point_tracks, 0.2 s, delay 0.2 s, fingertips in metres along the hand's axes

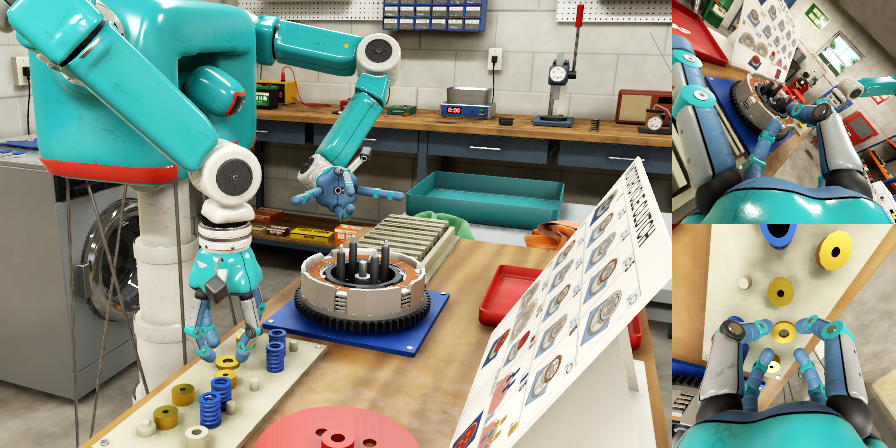R -131 147 774, -3 96 27, -74 -20 64, 38, tips 0 -25 123, 26 0 123, 0 26 123, -26 0 123. L 24 -41 1096, 27 26 -93, 3 -96 -26, 12, tips 0 13 123, 96 0 109, 0 -13 123, -93 0 111. Base. Camera 1242, 2 -96 -28
0: (224.6, 249.8, 0.741)
1: (242.0, 351.9, 0.755)
2: (211.7, 336.5, 0.792)
3 thumb: (0.000, -0.025, 0.123)
4 index: (0.026, 0.000, 0.123)
5 middle: (0.000, 0.026, 0.123)
6 ring: (-0.026, 0.000, 0.123)
10: (330.7, 184.5, 1.207)
11: (349.1, 189.7, 1.092)
12: (348.5, 208.0, 1.100)
13 thumb: (0.000, 0.013, 0.123)
14 index: (0.096, 0.000, 0.109)
15 middle: (0.000, -0.013, 0.123)
16 ring: (-0.093, 0.000, 0.111)
base: (0.000, 0.000, 0.000)

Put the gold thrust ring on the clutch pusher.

0: (224.9, 257.3, 0.743)
1: (242.2, 358.9, 0.757)
2: (212.1, 343.3, 0.794)
6 ring: (-0.025, 0.000, 0.123)
10: (330.7, 184.6, 1.207)
11: (349.2, 189.7, 1.092)
12: (348.5, 208.0, 1.100)
13 thumb: (0.000, 0.012, 0.123)
16 ring: (-0.096, 0.000, 0.108)
